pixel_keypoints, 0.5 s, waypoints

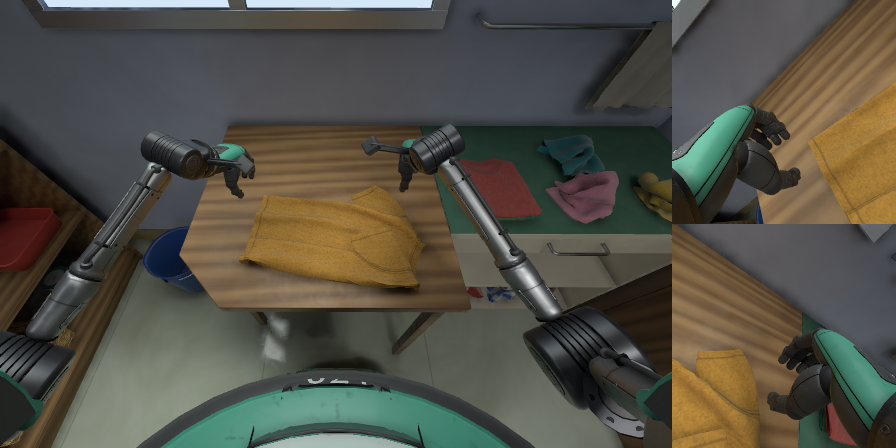R 160 -110 637, 1 50 87, 17 -85 49, 42, tips 15 18 124, 21 75 125, 4 75 125, -13 76 121, -28 77 110. L -214 -95 627, 1 50 87, -16 85 -49, 42, tips 15 -19 124, 21 -75 125, 4 -75 126, -13 -75 122, -27 -78 109. Base. Head 0 52. Camera 1360, 0 -57 -82

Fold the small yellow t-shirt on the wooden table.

R555373579545446559547415565t500500500i500500501m500499500r500500500l500500500 L407385574420455560423429556t500499500i500502500m500502500r500502500l500501500 E501500
